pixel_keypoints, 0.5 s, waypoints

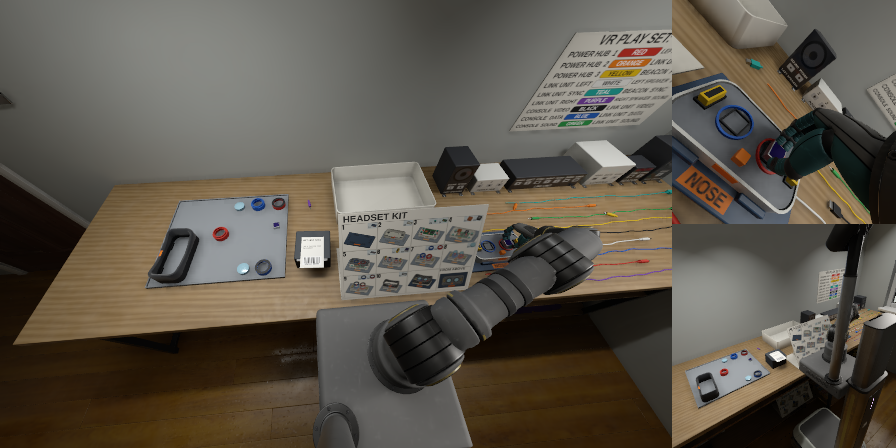R 601 62 805, 0 57 82, -11 -82 57, 19, tips 12 23 104, 17 55 105, 3 55 105. Base. Head -5 55. Camera 1540, 0 -57 -82

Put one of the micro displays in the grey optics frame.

R694497506672531511668521500t501514496i500490497m500495498 B500500500
